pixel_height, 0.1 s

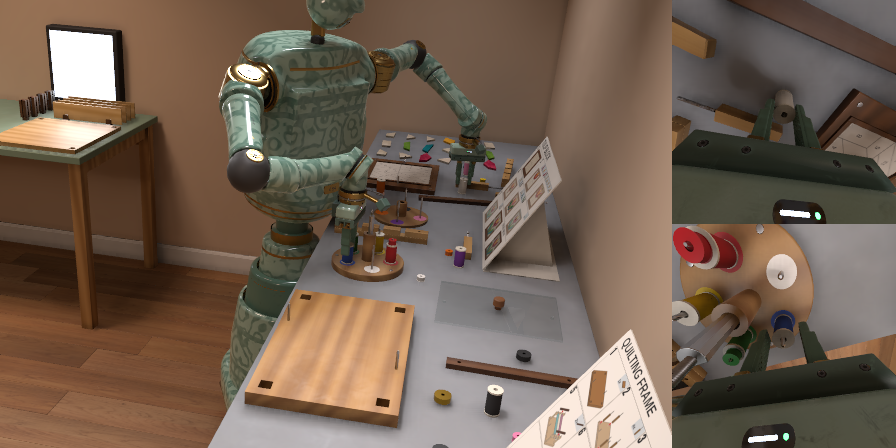R 74 717 1612, -1 100 0, -29 0 -96, 41. L 468 734 2241, -1 100 0, -100 -1 -3, 27. Base. Camera 778, 2 38 93, 100 -6 0

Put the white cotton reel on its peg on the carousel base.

R347244065500500500500 L463179047500500500495 B500500500
